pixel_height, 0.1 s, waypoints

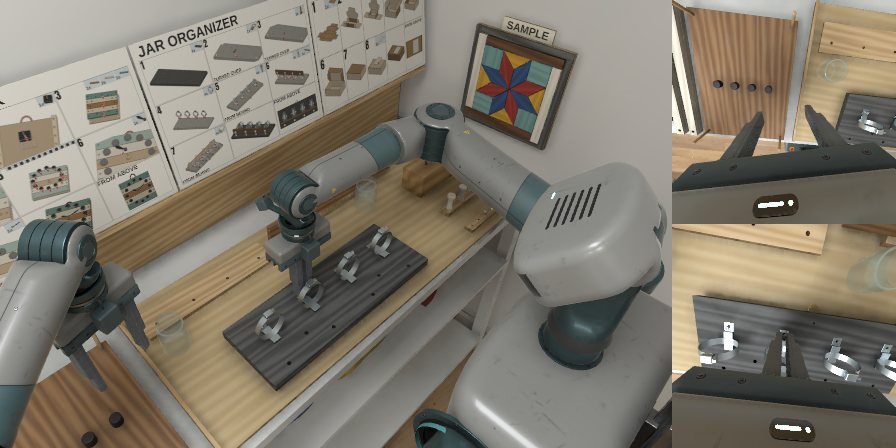R -73 817 678, 0 100 0, 71 0 70, 8. L -346 702 433, 0 100 0, 51 0 86, 77. Base. Camera 887, 0 68 73, 100 0 0

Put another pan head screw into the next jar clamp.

R301289063500499499492 L119360185499501499500 B500500500
